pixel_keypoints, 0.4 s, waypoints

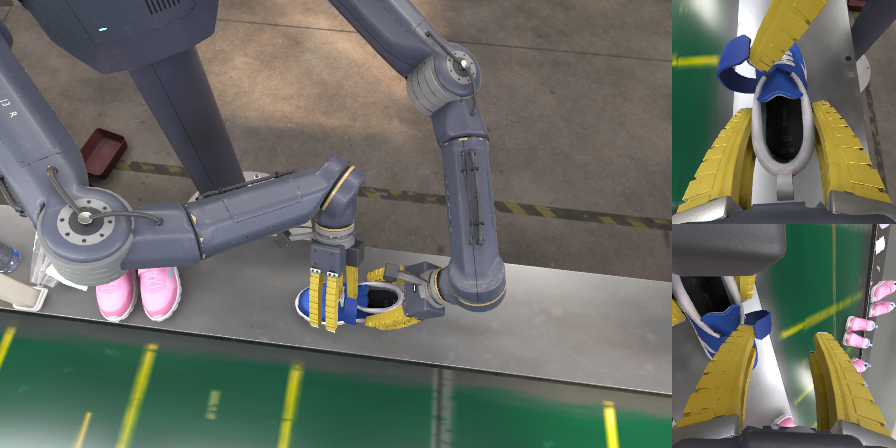R -2 155 824, 0 90 44, -39 40 -83, 71. L 79 154 916, -64 27 72, 7 -91 40, 67. Camera 952, 0 -40 -91

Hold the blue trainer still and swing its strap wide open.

R496586495505650493486694498 L584599499539589495537638504
